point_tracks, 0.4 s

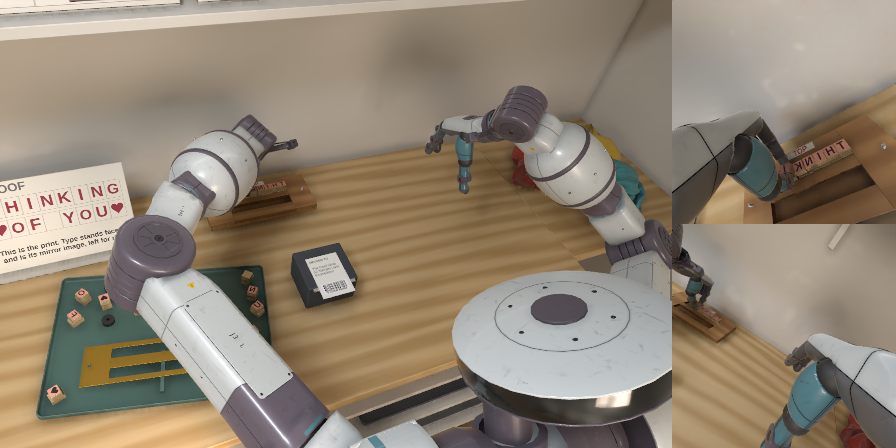R 260 -134 1241, -12 68 72, -39 -70 60, 119, tips 21 -14 152, 30 130 154, 6 130 155. L -239 -98 1388, -9 73 67, 48 62 -62, 3, tips 21 -41 153, 24 -75 155, 9 -55 78. Base. Camera 1018, 12 -68 -72
0: (462.0, 123.0, 1.154)
1: (462.9, 184.8, 1.199)
2: (432.0, 146.8, 1.282)
3: (0.021, -0.014, 0.152)
4: (0.030, 0.130, 0.154)
5: (0.006, 0.130, 0.155)
10: (241.8, 146.8, 1.307)
11: (244.8, 187.8, 1.381)
12: (241.5, 182.5, 1.395)
13: (0.021, -0.041, 0.153)
14: (0.024, -0.075, 0.155)
15: (0.009, -0.055, 0.078)
base: (0.000, 0.000, 0.000)

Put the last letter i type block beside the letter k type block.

0: (462.1, 123.0, 1.154)
1: (463.0, 184.9, 1.199)
2: (432.1, 146.8, 1.282)
10: (241.3, 146.5, 1.311)
11: (244.1, 187.0, 1.385)
12: (241.3, 182.5, 1.398)
13: (0.024, -0.057, 0.148)
14: (0.026, -0.059, 0.150)
15: (0.009, -0.056, 0.078)
